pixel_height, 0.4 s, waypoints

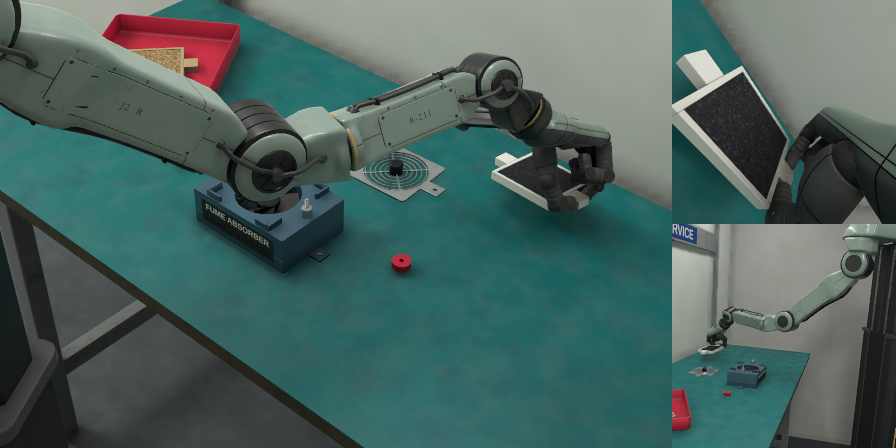R 366 930 1186, 31 87 -39, 79 0 62, 8, tips 23 37 128, 24 75 130, 8 54 75, -14 52 67. Base. Camera 992, 1 63 78, 100 -1 0

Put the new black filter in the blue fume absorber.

R583198075500500500492t502518492i503483490m500500500r500500500 B500500500
